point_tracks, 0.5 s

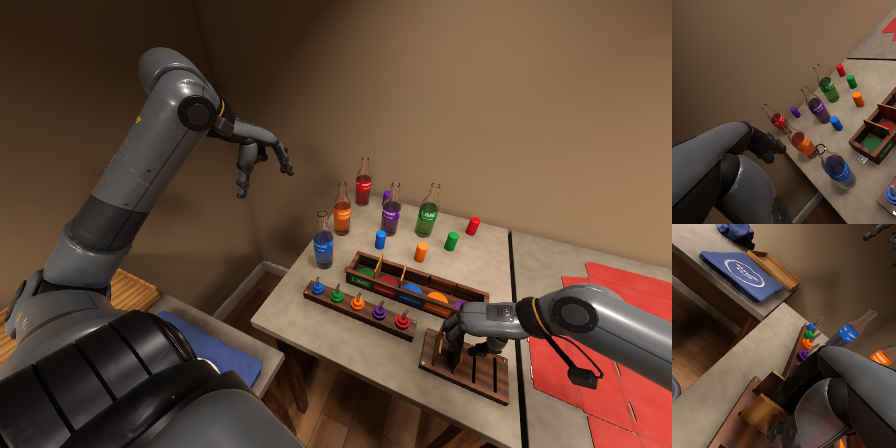R 259 248 523, -5 76 65, -91 -31 29, 16, tips 16 31 123, 25 63 125, 6 63 124, -13 40 66. L -145 -92 538, 0 77 64, -61 51 -60, 96, tips 17 13 122, 29 -106 123, 6 -107 125, -13 -40 67. Base. Head 38 40. Camera 602, 0 -77 -64
0: (490.0, 314.7, 0.445)
1: (473.0, 350.2, 0.518)
2: (454.4, 342.2, 0.528)
3: (0.016, 0.031, 0.123)
4: (0.025, 0.063, 0.125)
5: (0.006, 0.063, 0.124)
6: (-0.013, 0.040, 0.066)
10: (252.9, 119.1, 0.461)
11: (241.4, 190.5, 0.503)
12: (285.2, 167.8, 0.573)
13: (0.017, 0.013, 0.122)
14: (0.029, -0.106, 0.123)
15: (0.006, -0.107, 0.125)
16: (-0.013, -0.040, 0.067)
base: (0.000, 0.000, 0.000)
head: (0.660, 0.699)

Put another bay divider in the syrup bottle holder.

0: (487.9, 317.4, 0.451)
1: (469.8, 351.3, 0.525)
2: (454.6, 344.8, 0.533)
3: (0.016, 0.035, 0.123)
4: (0.024, 0.058, 0.125)
5: (0.006, 0.058, 0.124)
6: (-0.013, 0.041, 0.066)
10: (252.9, 119.1, 0.461)
11: (241.4, 190.5, 0.503)
12: (285.1, 167.8, 0.573)
